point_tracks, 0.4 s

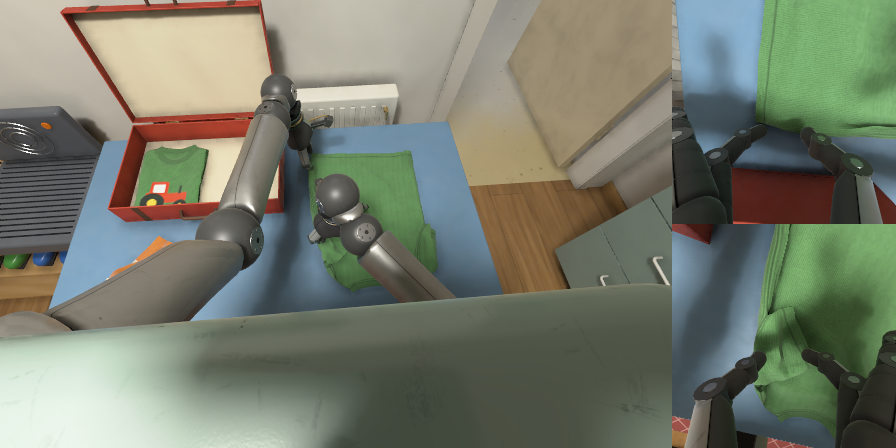R -7 24 743, -4 31 95, 89 -42 18, 40, tips 0 -30 145, 23 103 129, 0 28 147, -23 101 131. L -75 -191 857, 21 39 90, 8 91 -42, 38, tips 0 28 145, 23 -103 129, 0 -27 147, -23 -102 129. Base. Head -5 64. Camera 734, 0 -44 -90
0: (333.9, 216.5, 0.629)
1: (321.0, 237.8, 0.737)
2: (342.8, 227.5, 0.748)
3: (0.000, -0.030, 0.145)
4: (0.023, 0.103, 0.129)
5: (0.000, 0.028, 0.147)
6: (-0.023, 0.101, 0.131)
10: (295.0, 127.9, 0.750)
11: (309.2, 164.7, 0.845)
12: (308.2, 148.2, 0.869)
13: (0.000, 0.028, 0.145)
14: (0.023, -0.103, 0.129)
15: (0.000, -0.027, 0.147)
16: (-0.023, -0.102, 0.129)
base: (0.000, 0.000, 0.000)
head: (-0.083, 1.115)

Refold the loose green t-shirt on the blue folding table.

0: (335.0, 221.0, 0.645)
1: (322.3, 241.2, 0.753)
2: (343.5, 231.1, 0.764)
6: (-0.023, 0.103, 0.129)
10: (297.5, 132.5, 0.766)
11: (311.1, 168.0, 0.861)
12: (310.2, 151.7, 0.885)
